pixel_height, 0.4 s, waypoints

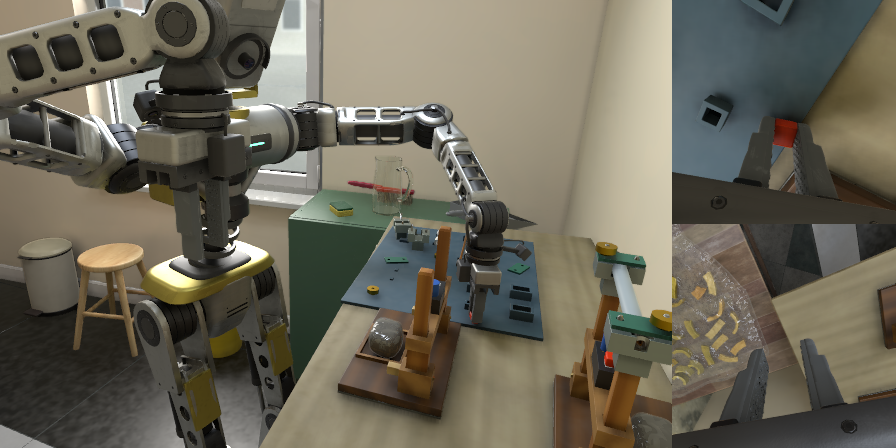R -133 191 463, 0 100 0, 44 0 90, 29. L 296 502 855, 0 100 0, -6 0 -100, 17. Base. Camera 532, 1 34 94, 100 -2 0

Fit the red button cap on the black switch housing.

R205240342 L476296068500500500484
